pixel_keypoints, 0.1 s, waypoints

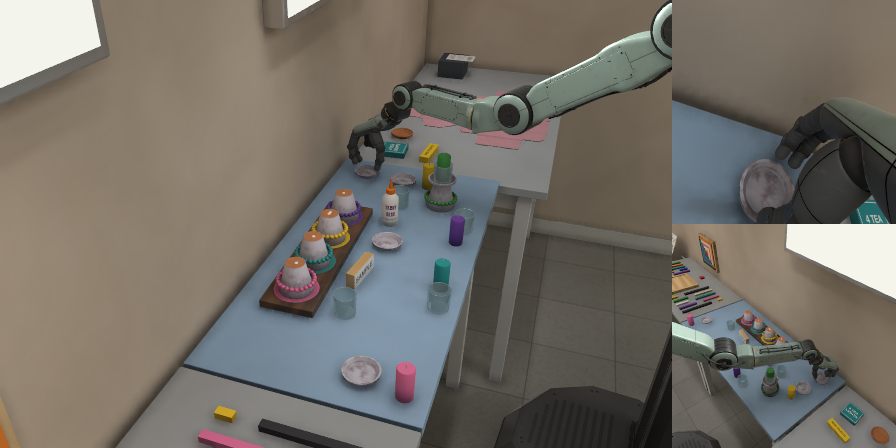R 94 -188 1906, 1 86 52, -74 -34 57, 58, tips 20 18 149, 30 94 150, 9 95 150, -13 48 80. Base. Camera 1699, -1 -85 -52

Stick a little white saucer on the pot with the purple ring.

R531351499539412501521402498i501499500m500499500r500500500 B500500500
